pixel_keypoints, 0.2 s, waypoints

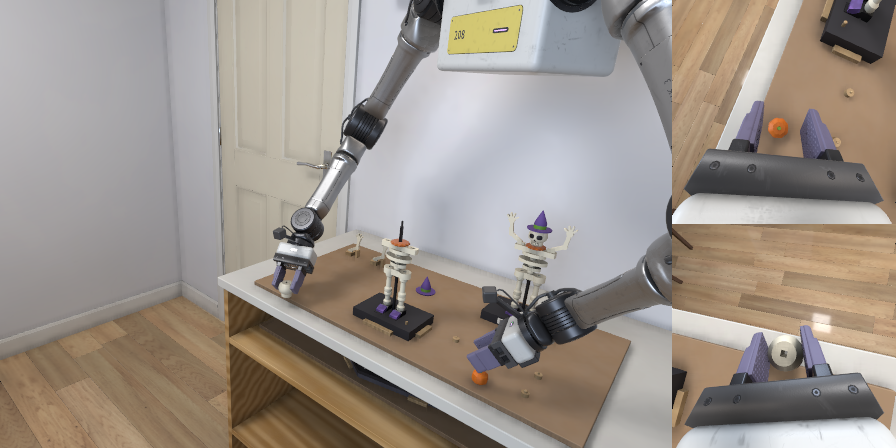R -125 153 1115, -29 87 -41, -94 -16 31, 39. L 279 250 856, -66 53 54, 49 -26 84, 47. Base. Camera 1366, 5 -95 -32

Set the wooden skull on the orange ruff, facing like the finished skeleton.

R469507489466573490448569483 L699655500 B500500500
